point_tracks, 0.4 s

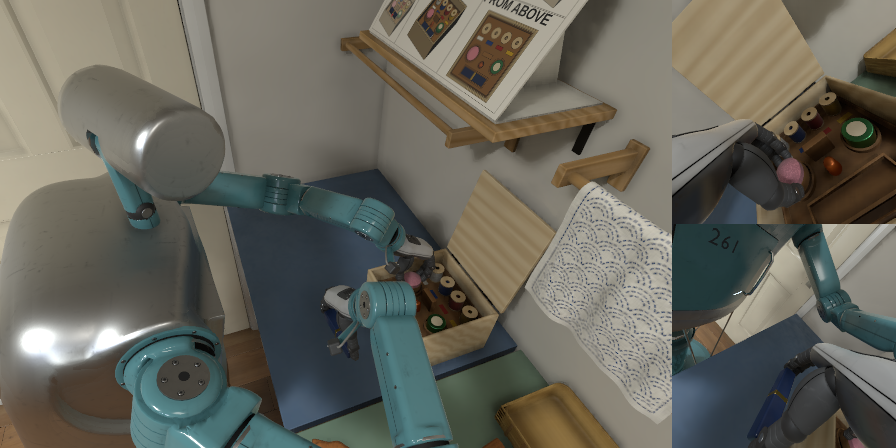R 7 204 775, -2 75 67, -46 -60 66, 96, tips 16 -12 123, 21 105 124, 4 104 125. L 173 124 907, 1 77 64, -91 27 -31, 35, tips 15 -23 124, 22 -73 125, 4 -73 125. Base. Camera 807, 2 -75 -67
0: (340.8, 289.0, 0.695)
1: (353.6, 352.7, 0.737)
2: (325.5, 306.4, 0.813)
3: (0.016, -0.012, 0.123)
4: (0.021, 0.105, 0.124)
5: (0.004, 0.104, 0.125)
10: (417.4, 238.1, 0.831)
11: (400.7, 281.4, 0.899)
12: (421.4, 273.7, 0.916)
13: (0.015, -0.023, 0.124)
14: (0.022, -0.073, 0.125)
15: (0.004, -0.073, 0.125)
base: (0.000, 0.000, 0.000)

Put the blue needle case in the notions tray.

0: (340.8, 289.0, 0.695)
1: (352.3, 350.7, 0.740)
2: (326.6, 308.2, 0.809)
3: (0.016, -0.002, 0.125)
4: (0.020, 0.092, 0.127)
5: (0.004, 0.102, 0.125)
10: (416.8, 239.5, 0.840)
11: (403.2, 282.5, 0.907)
12: (418.0, 277.1, 0.920)
13: (0.016, -0.037, 0.121)
14: (0.021, -0.063, 0.123)
15: (0.004, -0.069, 0.123)
